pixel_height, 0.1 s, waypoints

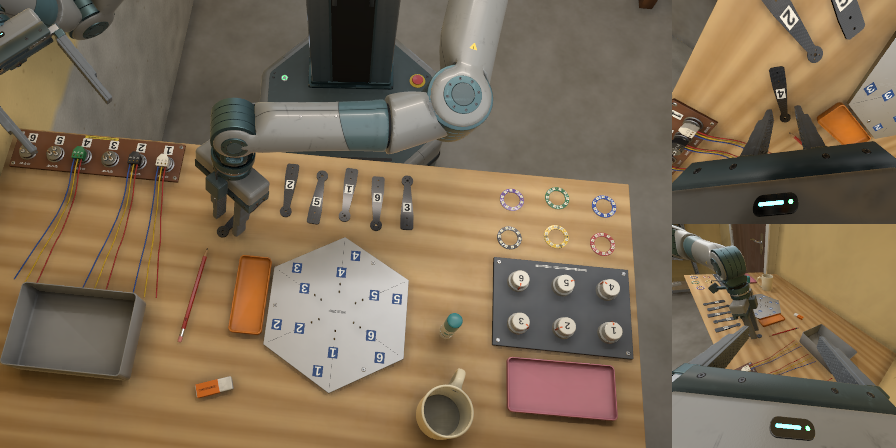R -423 874 510, 61 41 -68, -73 -5 -69, 128. L -199 1085 424, -17 97 -19, 74 0 -68, 40. Camera 1108, 0 93 36, 100 0 0

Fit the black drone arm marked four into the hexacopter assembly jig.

R067119234500500500500 L229220017
